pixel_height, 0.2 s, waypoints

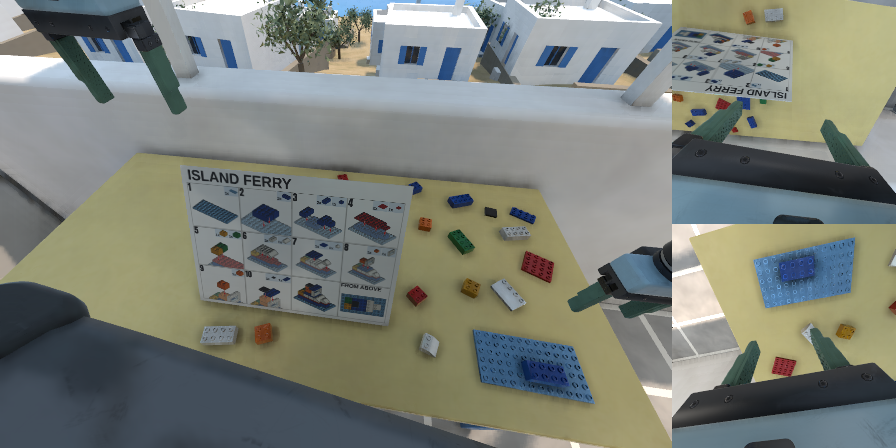R 442 409 155, 0 100 1, -99 0 12, 71. L -268 155 346, 0 100 1, -97 0 26, 110. Base. Head 15 51. Camera 555, 0 78 63, 100 0 0

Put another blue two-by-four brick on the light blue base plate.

R603306146 L137096399 B523533509
